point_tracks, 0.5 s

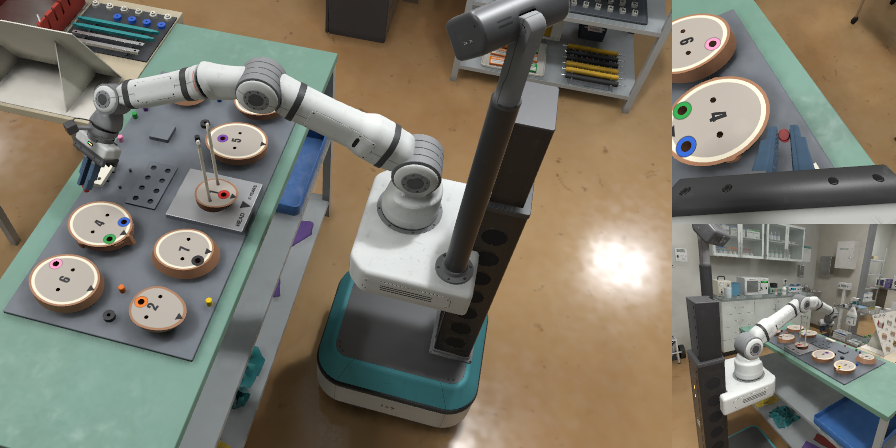R -609 -101 1580, -42 85 33, -77 -52 38, 13. Base. Camera 1293, 3 -61 -79
0: (99.3, 137.7, 1.541)
1: (88.8, 185.1, 1.574)
2: (80.4, 178.3, 1.586)
base: (0.000, 0.000, 0.000)

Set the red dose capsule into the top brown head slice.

0: (110.9, 161.3, 1.440)
1: (93.4, 207.1, 1.480)
2: (88.2, 198.8, 1.494)
